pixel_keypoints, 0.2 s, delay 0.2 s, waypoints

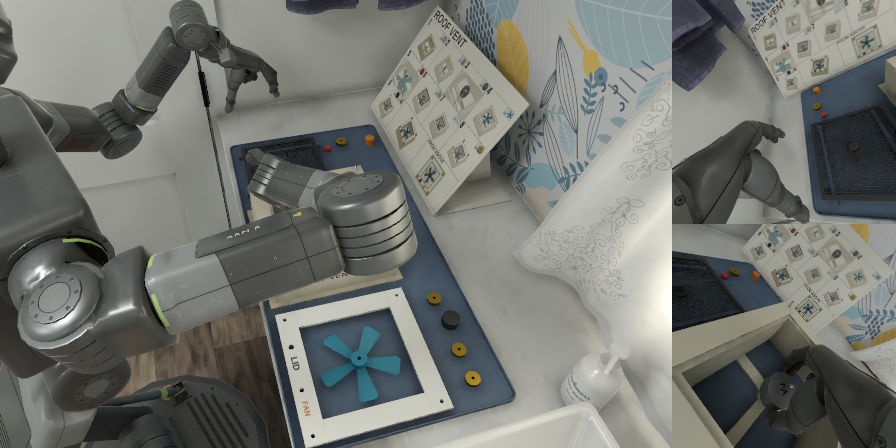R -28 12 1042, -3 68 73, 81 -41 41, 56, tips 15 11 124, 24 82 125, 7 82 126, -10 40 66, -22 40 59. L -188 -281 1171, -2 68 73, -80 43 -42, 96, tips 15 12 123, 24 -105 124, 6 -106 125, -10 -40 66, -22 -39 60. Base. Camera 822, 2 -68 -74

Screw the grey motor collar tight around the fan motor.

R486442500480530489490487511t500501500i500500500m500500500r500500499l500500499 L410238499393325500437299499t500500500i500500500m500500500r500500501l500500501 B500500500
